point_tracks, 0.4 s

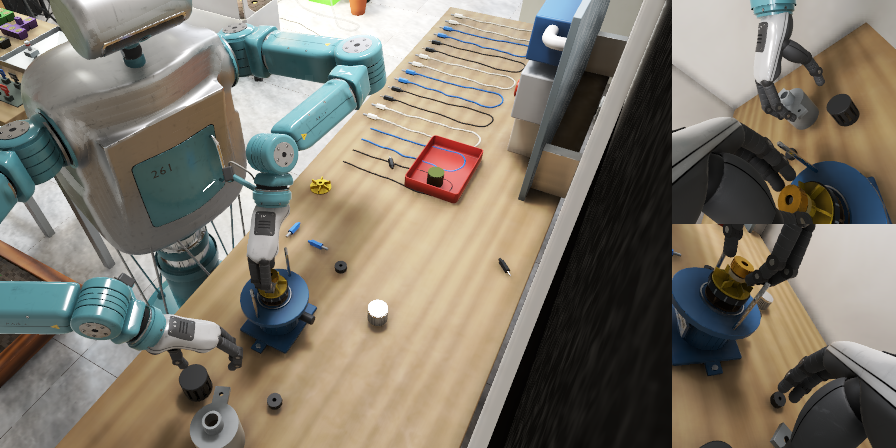R -216 230 898, 4 68 73, 100 -8 3, 67, tips 15 6 124, 21 88 126, 4 88 125. L -124 89 968, 4 67 74, 9 -74 67, 33, tips 15 -23 124, 21 -71 126, 4 -70 125. Camera 920, -3 -68 -73
0: (189.8, 321.1, 0.810)
1: (180.7, 362.1, 0.897)
2: (232.4, 357.6, 0.899)
3: (0.015, 0.006, 0.124)
4: (0.021, 0.088, 0.126)
5: (0.004, 0.088, 0.125)
10: (257.2, 228.2, 0.879)
11: (269.1, 260.9, 0.985)
12: (264.1, 284.0, 0.950)
13: (0.015, -0.023, 0.124)
14: (0.021, -0.071, 0.126)
15: (0.004, -0.070, 0.125)

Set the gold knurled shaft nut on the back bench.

0: (189.9, 321.2, 0.810)
1: (180.8, 362.1, 0.897)
2: (232.4, 357.7, 0.899)
10: (258.4, 228.0, 0.879)
11: (278.7, 264.0, 0.979)
12: (256.2, 280.4, 0.956)
14: (0.021, -0.070, 0.126)
15: (0.004, -0.071, 0.125)
